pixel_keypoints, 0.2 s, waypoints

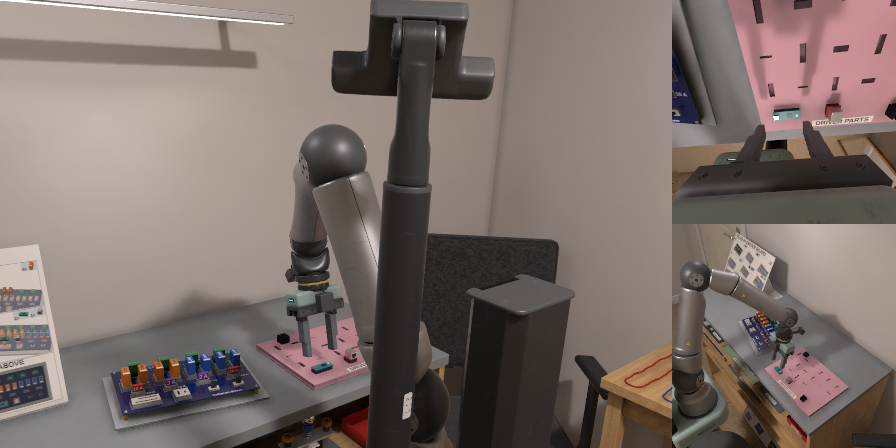R -33 250 1266, 10 99 4, 79 -11 60, 53. Base. Camera 625, 4 -97 -25

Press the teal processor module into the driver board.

R478602505471695504499682504 B500500500
